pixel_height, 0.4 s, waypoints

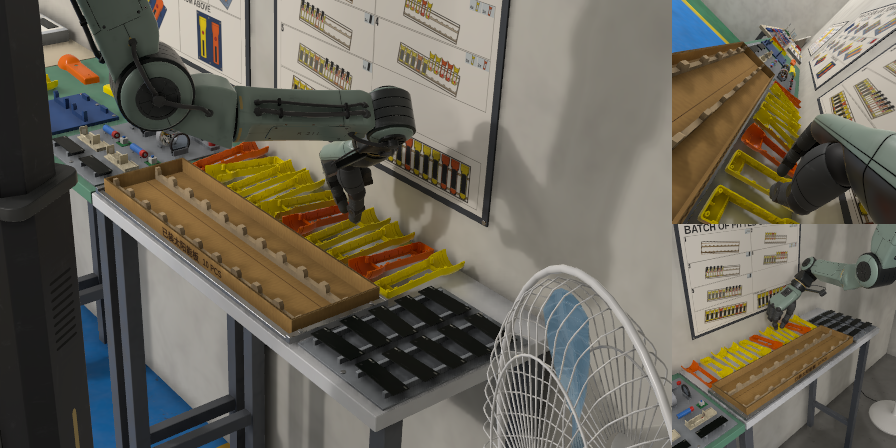R 41 811 1621, 12 98 18, -48 -10 87, 3, tips 20 40 149, 21 72 150, 8 53 89, -13 48 80. Base. Camera 870, 1 46 89, 100 -2 0

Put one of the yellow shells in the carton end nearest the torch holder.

R348228021500500500499t500500500i500500500m500499500r500500500 B500500500
